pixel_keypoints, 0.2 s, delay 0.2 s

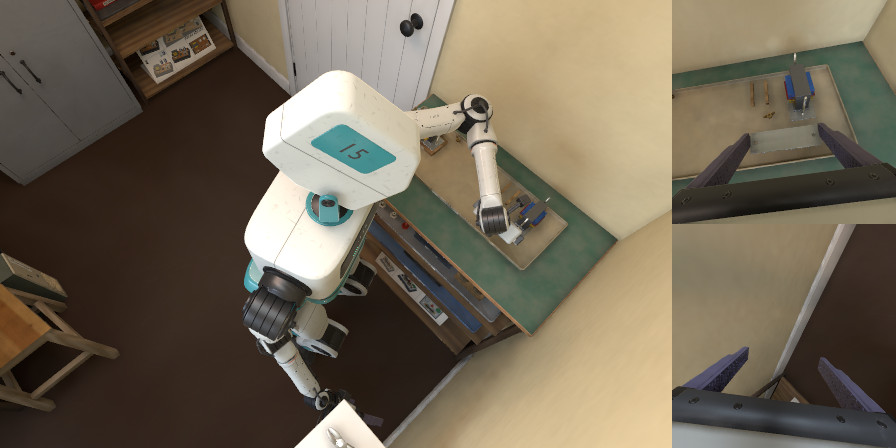R 99 651 1491, 62 45 65, -66 -16 74, 128. L 493 -4 1291, 41 2 91, 66 69 -31, 124. Base. Camera 2038, 0 -41 -91

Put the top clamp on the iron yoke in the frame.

R507769500543794500513764500 L666471478685513469662455476 B500500500
